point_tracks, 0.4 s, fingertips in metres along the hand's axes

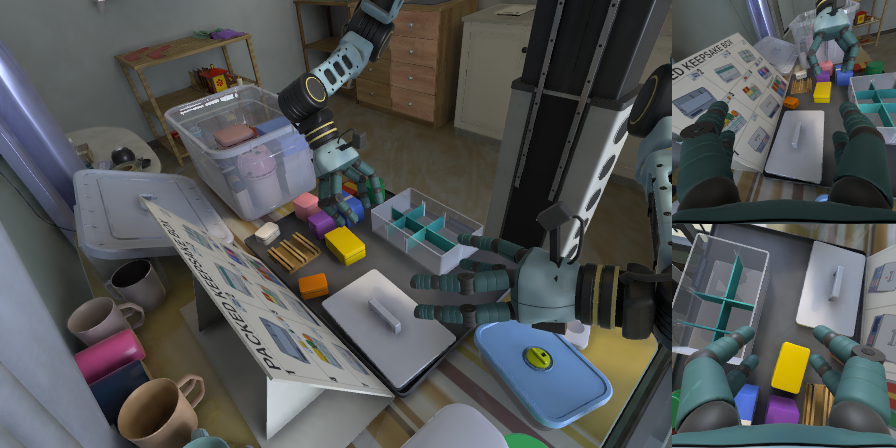R 43 -29 660, 46 87 18, -66 47 -59, 60, tips 19 -38 131, 19 38 131, -19 38 131, -19 -38 131. L 139 59 433, -76 -6 65, 63 -32 71, 112, tips 19 66 131, 19 -66 131, -19 -66 131, -19 66 131. Base. Camera 513, -12 -77 -63
0: (328.4, 149.5, 0.638)
1: (370.8, 198.5, 0.684)
2: (344.4, 217.4, 0.636)
3 thumb: (0.019, -0.038, 0.131)
4 index: (0.019, 0.038, 0.131)
5 middle: (-0.019, 0.038, 0.131)
6 ring: (-0.019, -0.038, 0.131)
10: (562.9, 288.9, 0.355)
11: (467.4, 251.2, 0.480)
12: (423.6, 296.5, 0.386)
13 thumb: (0.019, 0.066, 0.131)
14 index: (0.019, -0.066, 0.131)
15 middle: (-0.019, -0.066, 0.131)
16 ring: (-0.019, 0.066, 0.131)
base: (0.000, 0.000, 0.000)

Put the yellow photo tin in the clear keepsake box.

0: (316.2, 155.2, 0.659)
1: (360.9, 204.8, 0.679)
2: (325.4, 222.1, 0.649)
3 thumb: (0.019, -0.039, 0.131)
10: (563.0, 289.0, 0.355)
11: (467.4, 251.3, 0.480)
12: (423.7, 296.5, 0.386)
